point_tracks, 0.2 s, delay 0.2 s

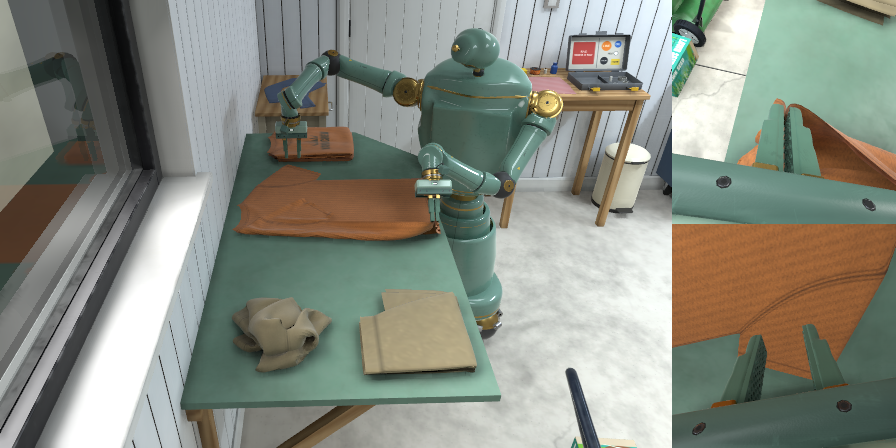R -158 -255 2036, 0 84 55, -100 2 -3, 34. L 311 -18 1756, 1 97 -24, -100 0 -3, 4. Base. Camera 1039, 0 -83 -55
0: (290.1, 122.6, 1.970)
1: (299.1, 153.2, 2.036)
2: (284.3, 153.5, 2.035)
10: (431.8, 180.9, 1.784)
11: (430.0, 217.1, 1.756)
12: (437.4, 217.1, 1.756)
base: (0.000, 0.000, 0.000)

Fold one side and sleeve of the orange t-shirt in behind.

10: (428.6, 176.5, 1.827)
11: (428.4, 210.9, 1.788)
12: (434.6, 210.8, 1.788)
